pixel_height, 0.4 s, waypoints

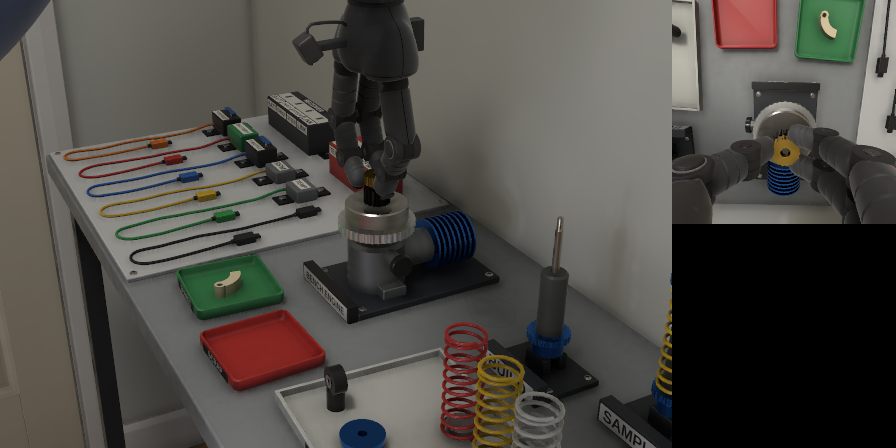R 38 391 906, 1 100 0, -41 0 91, 11, tips 0 -19 176, 15 13 177, -15 16 177. Camera 529, 0 45 90, 100 1 0

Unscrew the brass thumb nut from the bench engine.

R377168139500403499489t500535480i500475487m500473487
